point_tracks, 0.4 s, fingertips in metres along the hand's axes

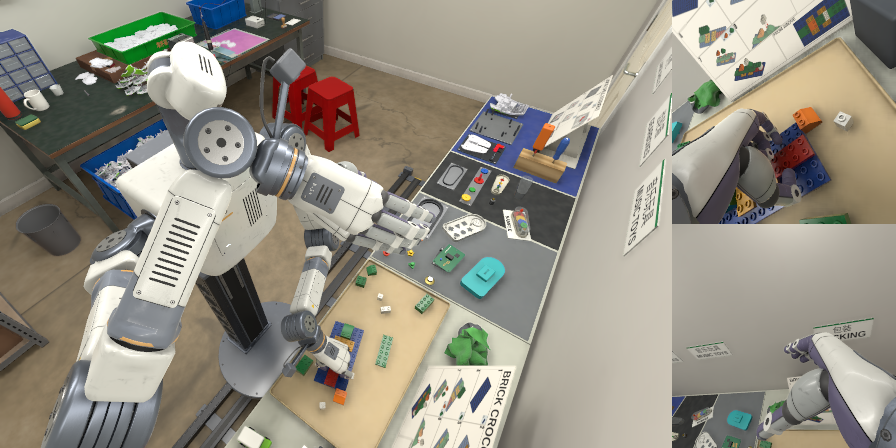R 73 -35 457, 61 2 79, 66 55 -52, 96, tips 15 -12 123, 21 106 124, 4 106 125, -13 107 122, -28 104 102. L -6 429 985, -2 65 76, -93 -29 23, 22, tips 17 -21 107, 17 -72 108, 6 -43 69, -10 -41 60, -22 -40 54. Base. Camera 1052, 0 -64 -77
0: (335.1, 187.9, 0.361)
1: (359.3, 176.2, 0.487)
2: (423.7, 220.1, 0.427)
3 thumb: (0.015, -0.012, 0.123)
4 index: (0.021, 0.106, 0.124)
5 middle: (0.004, 0.106, 0.125)
6 ring: (-0.013, 0.107, 0.122)
7 little: (-0.028, 0.104, 0.102)
10: (333.4, 356.5, 0.894)
11: (326.1, 368.3, 0.990)
12: (339.6, 373.9, 0.980)
13 thumb: (0.017, -0.021, 0.107)
14 index: (0.017, -0.072, 0.108)
15 middle: (0.006, -0.043, 0.069)
16 ring: (-0.010, -0.041, 0.060)
17 little: (-0.022, -0.040, 0.054)
base: (0.000, 0.000, 0.000)

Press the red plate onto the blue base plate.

0: (335.1, 187.9, 0.361)
1: (359.3, 176.1, 0.486)
2: (423.7, 220.1, 0.427)
10: (331.7, 358.0, 0.888)
11: (327.4, 370.3, 0.983)
12: (336.8, 373.9, 0.977)
13 thumb: (0.017, -0.031, 0.106)
14 index: (0.017, -0.063, 0.107)
15 middle: (0.006, -0.044, 0.074)
16 ring: (-0.010, -0.040, 0.066)
17 little: (-0.021, -0.039, 0.059)
